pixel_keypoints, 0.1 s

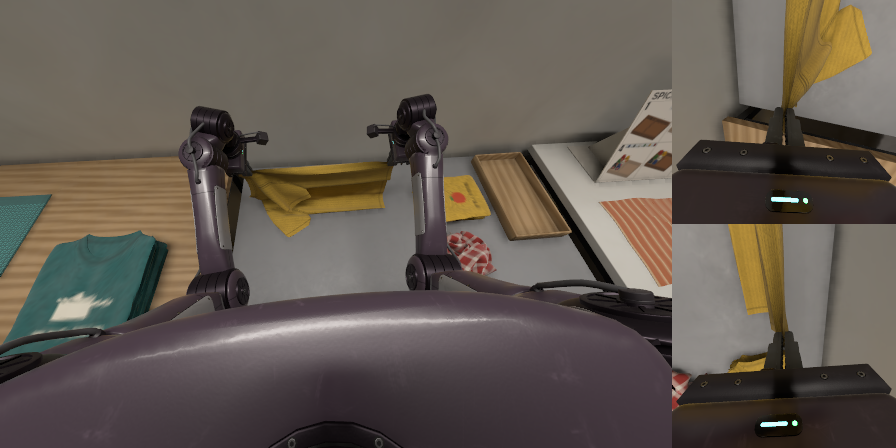R 173 -197 702, -3 24 97, -9 -97 24, 3. L -269 -162 684, -2 24 97, 9 97 -24, 3. Base. Head -6 62. Camera 1482, 0 -47 -88

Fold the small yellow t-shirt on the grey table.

R567366487555406491554399488 L393383485411420489411414486 B500500500
